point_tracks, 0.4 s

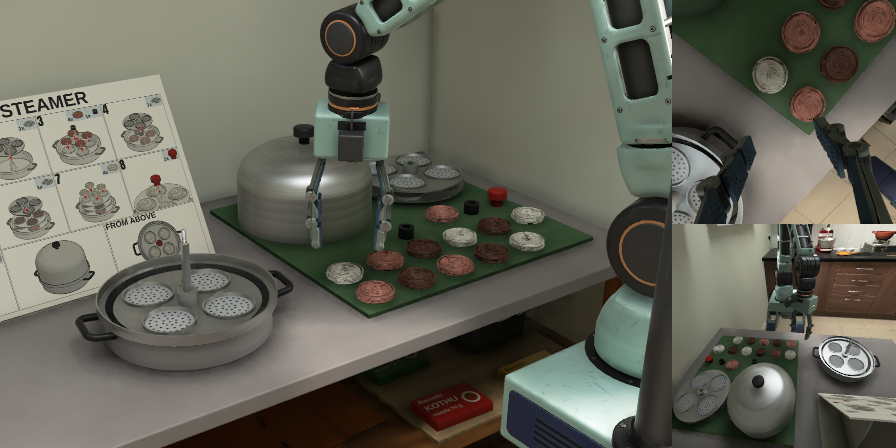R 17 12 1292, -2 89 46, 100 4 -2, 72. Base. Camera 636, 0 -92 -40
0: (350.1, 151.2, 1.237)
1: (313.5, 230.7, 1.293)
2: (381.0, 233.5, 1.291)
base: (0.000, 0.000, 0.000)

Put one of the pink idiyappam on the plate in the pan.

0: (380.3, 161.1, 1.265)
1: (345.3, 240.2, 1.320)
2: (411.4, 245.1, 1.306)
